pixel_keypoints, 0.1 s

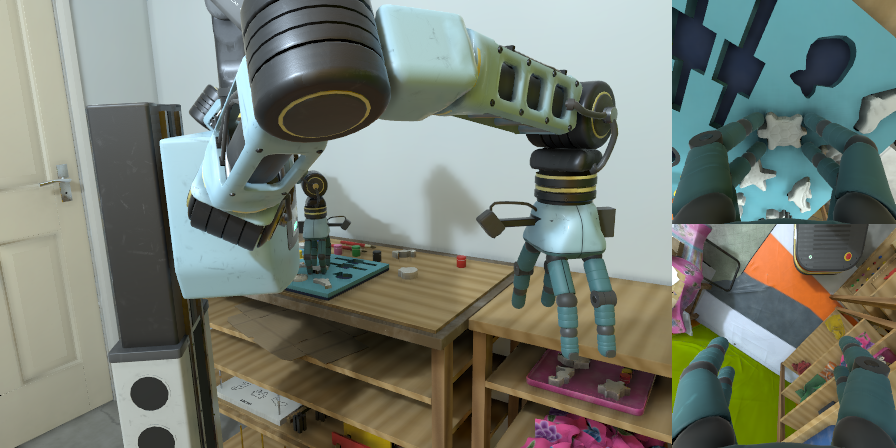R 247 105 572, 4 97 22, -4 -22 97, 112, tips 19 -66 131, 19 66 131, -19 66 131, -19 -66 131. L -46 112 1376, 5 97 22, -15 22 -96, 41, tips 18 28 130, 19 -28 131, -19 -28 131, -19 29 131. Base. Camera 452, -4 -97 -22

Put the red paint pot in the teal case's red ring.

R725481501i500500500m500500500r500500500 L479496500480567497484555503t500501500i500499500m500499500r500501500 B500500500
